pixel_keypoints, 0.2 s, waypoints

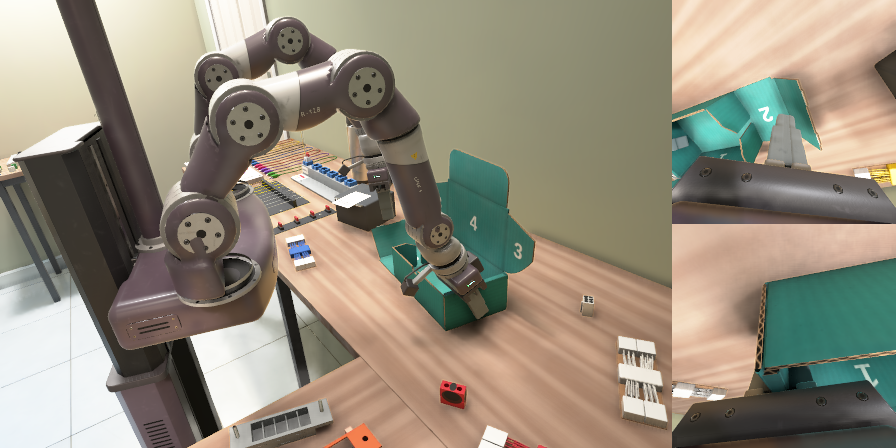R 274 162 853, 52 70 49, -34 -36 87, 15. L 131 -25 1101, 21 94 25, 24 -30 92, 0. Base. Camera 1461, -13 -89 -44

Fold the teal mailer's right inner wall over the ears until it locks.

R614565502642630505635620496 L536413528545479524546482517 B500500500
